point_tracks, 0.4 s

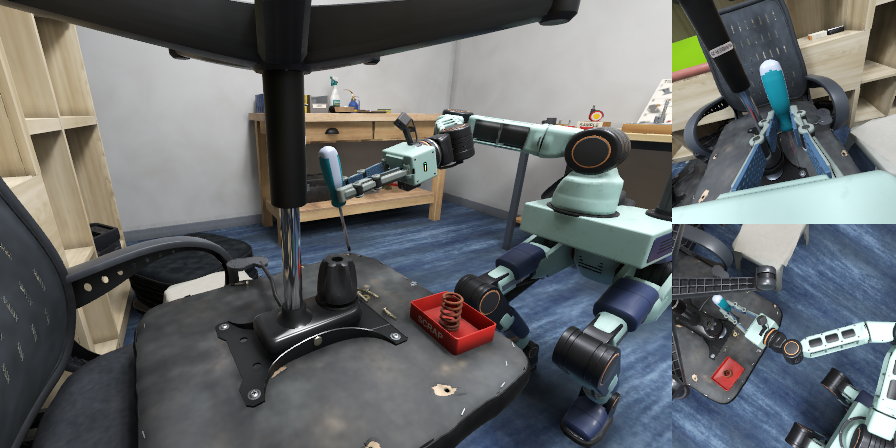R 14 -62 586, -86 39 -32, -45 -31 84, 22. Base. Camera 886, 0 -94 -33
0: (395.0, 167.3, 0.625)
1: (348.1, 191.7, 0.569)
2: (337.4, 186.7, 0.604)
base: (0.000, 0.000, 0.000)

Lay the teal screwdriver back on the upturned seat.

0: (386.9, 177.5, 0.655)
1: (345.1, 215.1, 0.626)
2: (340.4, 212.2, 0.643)
